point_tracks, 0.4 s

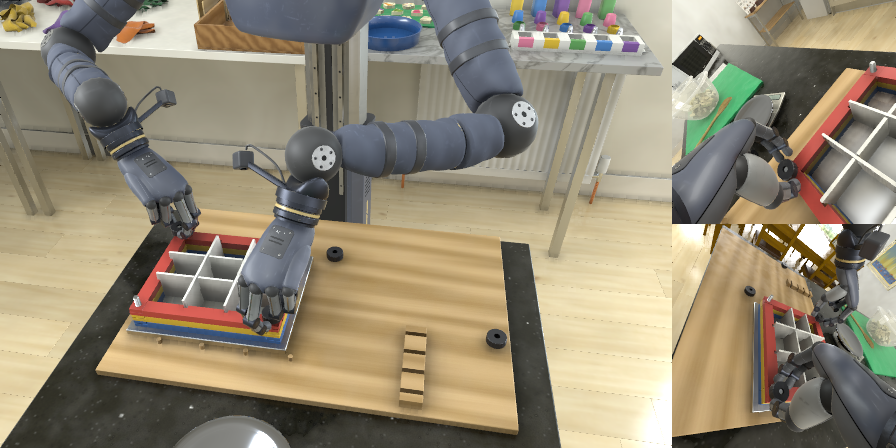R -259 2 897, 1 79 62, 79 37 -49, 19, tips 15 30 124, 24 63 125, 6 64 125, -10 41 57, -22 41 51. L -91 118 746, 1 78 62, 49 -55 68, 30, tips 16 -24 125, 24 -70 126, 7 -69 125, -10 -41 65, -22 -40 58. Base. Camera 635, -2 -78 -62
0: (162.4, 161.8, 0.823)
1: (170.1, 219.7, 0.906)
2: (185.4, 228.6, 0.887)
3: (0.015, 0.030, 0.124)
4: (0.024, 0.063, 0.125)
5: (0.006, 0.064, 0.125)
6: (-0.010, 0.041, 0.057)
7: (-0.022, 0.041, 0.051)
10: (260.6, 242.9, 0.671)
11: (278.9, 297.6, 0.763)
12: (258.1, 321.7, 0.729)
13: (0.016, -0.024, 0.125)
14: (0.024, -0.070, 0.126)
15: (0.007, -0.069, 0.125)
16: (-0.010, -0.041, 0.065)
17: (-0.022, -0.040, 0.058)
base: (0.000, 0.000, 0.000)

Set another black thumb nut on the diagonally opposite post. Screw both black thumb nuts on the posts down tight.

0: (160.5, 162.2, 0.820)
1: (177.9, 220.1, 0.904)
2: (175.1, 229.2, 0.885)
3: (0.017, 0.055, 0.114)
4: (0.021, 0.049, 0.120)
5: (0.006, 0.052, 0.120)
6: (-0.010, 0.042, 0.056)
7: (-0.021, 0.041, 0.051)
10: (260.4, 243.6, 0.671)
11: (268.2, 296.8, 0.765)
12: (270.0, 324.0, 0.726)
13: (0.015, -0.024, 0.125)
14: (0.023, -0.069, 0.126)
15: (0.007, -0.068, 0.125)
16: (-0.010, -0.041, 0.066)
17: (-0.021, -0.040, 0.059)
